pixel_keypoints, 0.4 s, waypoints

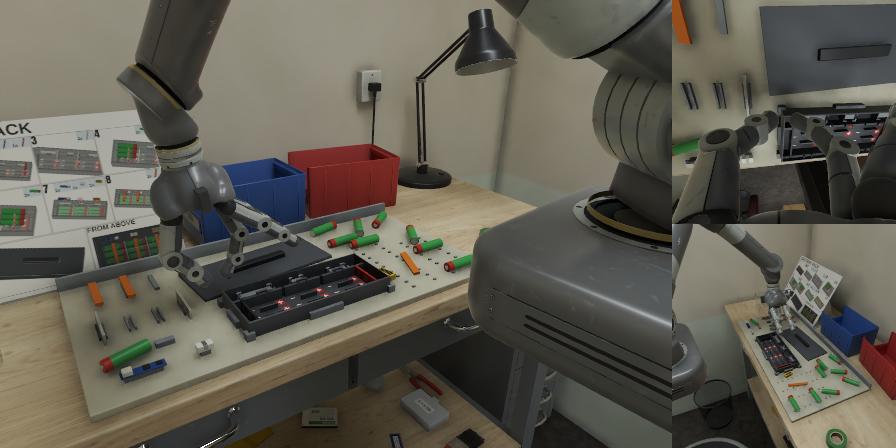R -187 70 762, 13 88 46, 83 -35 43, 14, tips 0 -19 176, 30 125 157, 0 18 178, -30 125 157. Base. Camera 436, 1 -92 -39

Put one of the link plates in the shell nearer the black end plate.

R324479492334590491358576494t500500500i500500500m500501500r500500500 B500500500
